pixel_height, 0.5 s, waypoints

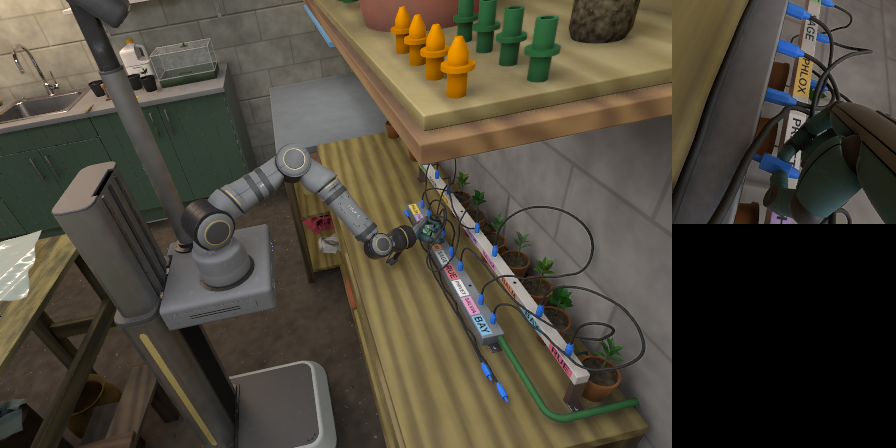R 214 757 903, 92 38 -12, 26 -34 91, 3, tips 12 28 91, 15 47 93, 6 38 52. Base. Camera 814, -8 60 80, 99 13 0

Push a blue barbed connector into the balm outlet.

R445232060488492513497t504512494i503489493m500500500 B500500500
